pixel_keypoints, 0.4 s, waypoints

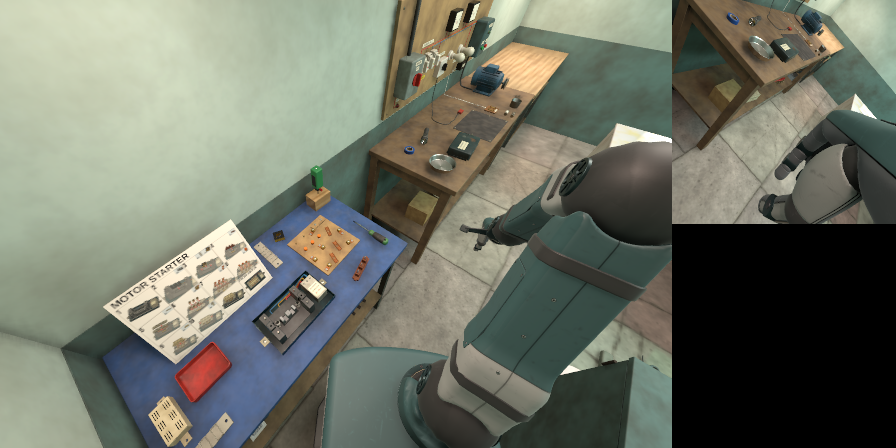R 452 62 796, 2 63 77, 54 -66 53, 10, tips 15 29 124, 15 65 126, 7 44 74. Base. Camera 956, 0 -63 -78

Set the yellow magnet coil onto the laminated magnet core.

R658491501639531504640525498t500501500i500499500m500500500 B511500500
